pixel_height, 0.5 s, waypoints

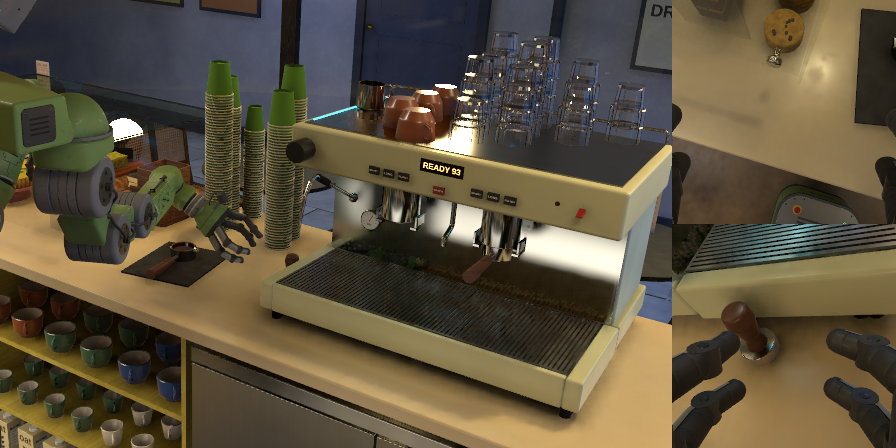R -173 779 1909, 82 55 -15, -33 25 -91, 55, tips 18 -35 146, 18 35 146, -18 35 146, -18 -35 146. L -654 647 1983, 13 88 45, 96 0 -28, 126, tips 18 74 147, 18 -74 147, -18 -74 147, -18 74 147. Camera 901, 2 35 94, 100 -6 0

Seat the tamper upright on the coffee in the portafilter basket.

R270237137468456476501t500500500i500500500m500500500r500500500 L060175254500500500500
